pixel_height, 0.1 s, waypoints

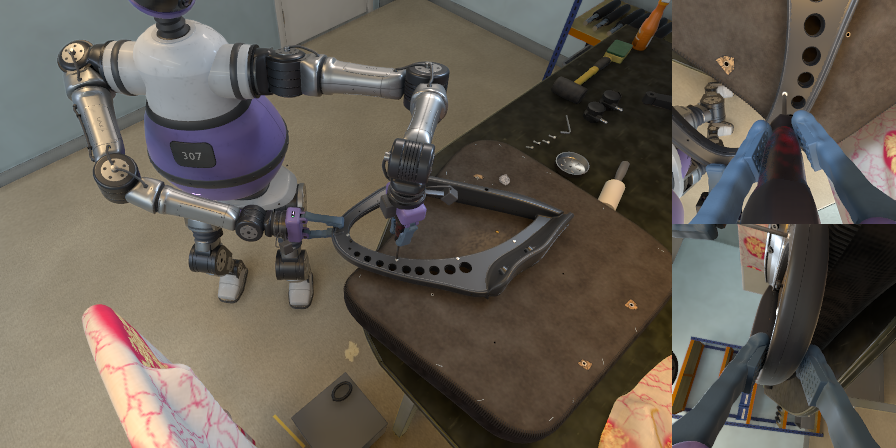R -26 850 610, 100 4 -5, -4 100 1, 24. L 108 738 511, 0 100 -1, 30 -1 -95, 16. Camera 983, -3 81 59, 100 3 0

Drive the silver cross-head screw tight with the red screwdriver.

R337227131499500500476 L401236232501568500484
